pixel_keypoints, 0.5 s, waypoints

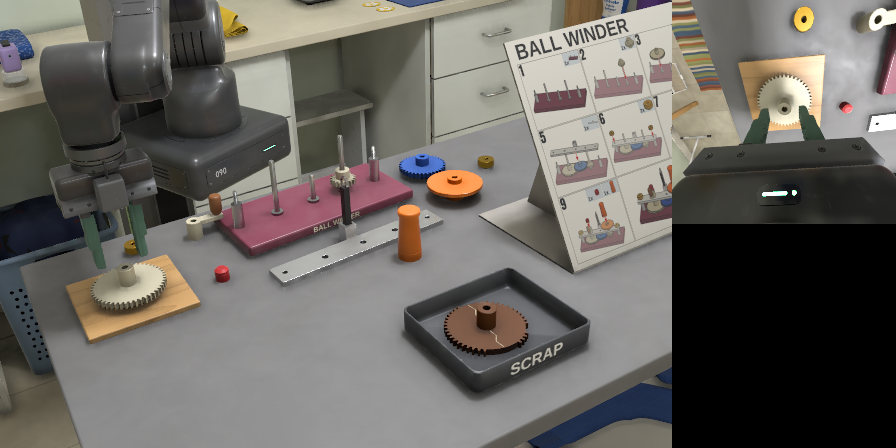R -270 34 951, 7 88 48, 88 -28 39, 42. Camera 543, -7 -87 -48

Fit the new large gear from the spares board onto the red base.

R271442516266581515314558515
